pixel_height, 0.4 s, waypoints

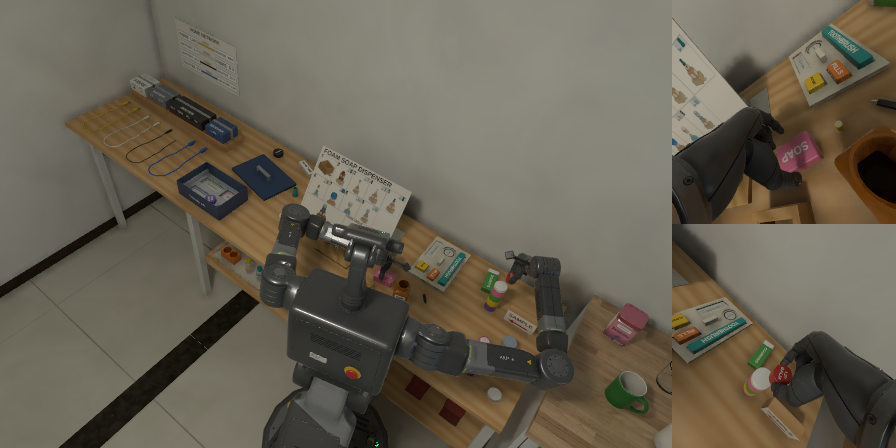R 700 1280 1012, -14 99 6, 34 0 94, 15, tips 15 26 124, 15 68 125, 7 45 63, -10 43 56, -22 42 51. L 296 1425 1126, 0 100 0, -47 0 -88, 46, tips 15 -5 124, 15 -88 125, 6 -43 74, -10 -40 66, -22 -39 59. Base. Camera 1482, 6 72 69, 100 -8 0

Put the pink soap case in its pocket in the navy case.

R476277214499428497485t501516496i502485496m500500500r500500500l500500500 L385269056500500500501t500500500i500500500m500500500r500500499l500500500 B500500500
